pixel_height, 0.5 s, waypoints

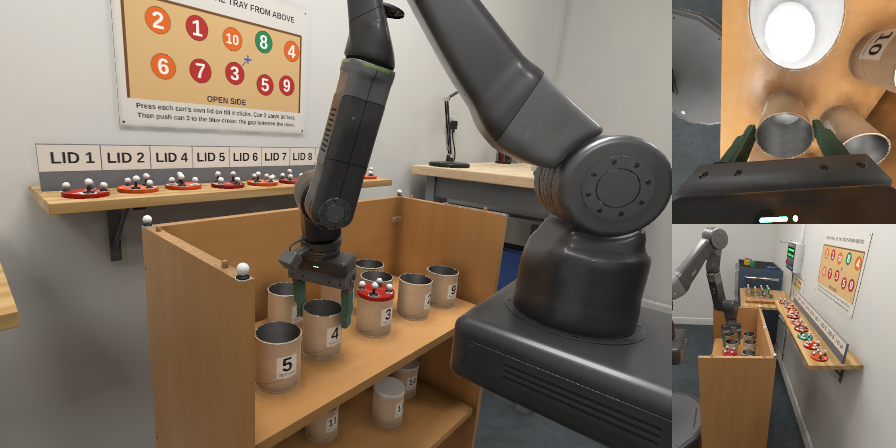R -9 318 655, 6 99 13, -90 0 44, 80. Base. Camera 390, 1 22 98, 100 -4 0

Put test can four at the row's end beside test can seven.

R323307081500500500483 B500500500
